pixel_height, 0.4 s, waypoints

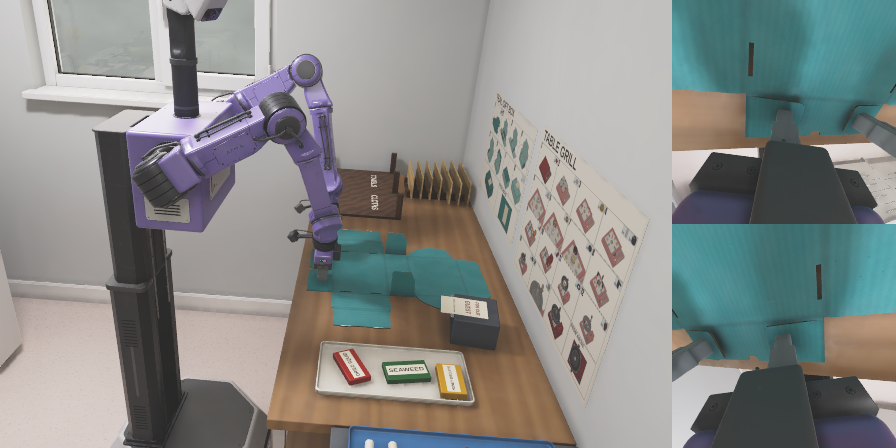R 10 813 1345, 1 97 26, -3 26 -97, 0. L 14 810 1490, -1 97 -25, -2 -25 -97, 0. Base. Camera 835, 3 43 90, 100 -6 0

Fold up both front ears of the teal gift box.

R322277015499500501501 L324252018501500501501 B500500500
